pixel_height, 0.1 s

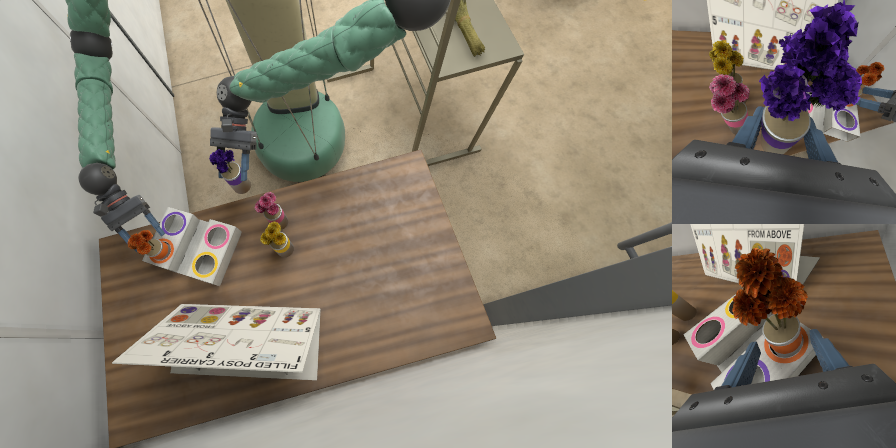R -618 958 281, 47 57 -68, -82 0 -57, 70. L -345 858 431, -14 55 -82, -99 0 17, 53. Base. Camera 1059, -7 95 31, 100 7 0

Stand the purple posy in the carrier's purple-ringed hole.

R139228117502493503505 L218178203499504500491 B500500500
